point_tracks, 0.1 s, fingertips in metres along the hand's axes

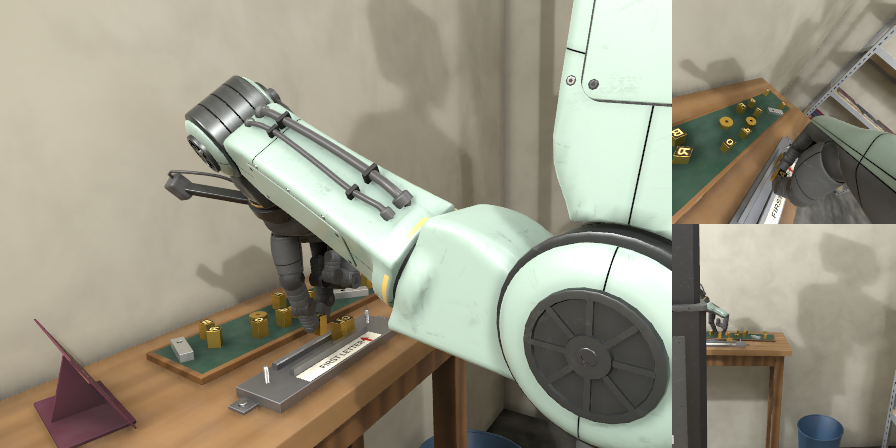R -23 107 628, 8 97 22, 52 -23 82, 1, tips 19 43 148, 21 71 150, 8 54 76, -14 51 68. Base. Camera 285, -6 -98 -19
0: (306.4, 214.6, 0.601)
1: (311.0, 315.1, 0.620)
2: (320.4, 308.7, 0.637)
3 thumb: (0.019, 0.043, 0.148)
4 index: (0.021, 0.071, 0.150)
5 middle: (0.008, 0.054, 0.076)
6 ring: (-0.014, 0.051, 0.068)
base: (0.000, 0.000, 0.000)

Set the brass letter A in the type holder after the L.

0: (306.3, 223.5, 0.601)
1: (311.0, 323.3, 0.621)
2: (320.3, 316.8, 0.637)
3 thumb: (0.021, 0.054, 0.145)
4 index: (0.023, 0.061, 0.147)
6 ring: (-0.013, 0.051, 0.068)
